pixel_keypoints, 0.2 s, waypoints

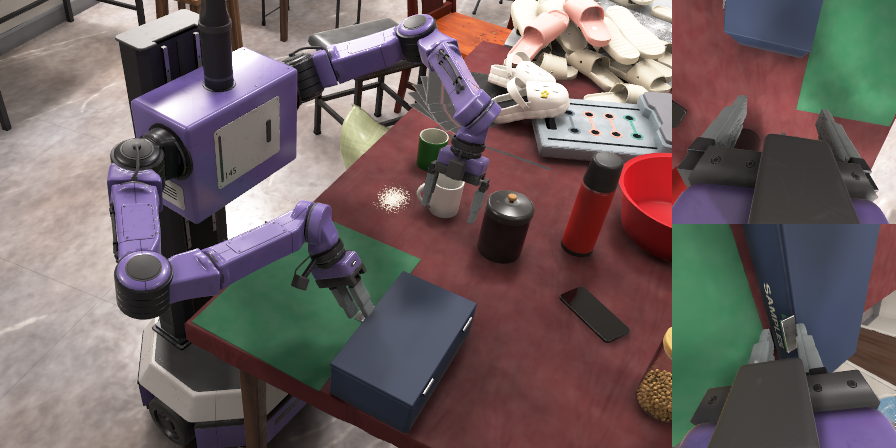R 47 171 1384, 45 83 32, 73 -13 -67, 33. L 238 -34 1450, -19 89 42, -86 -36 36, 94. Base. Camera 1114, 4 -76 -65

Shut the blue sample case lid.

R492527483501603492534600478 L627395500 B500500500
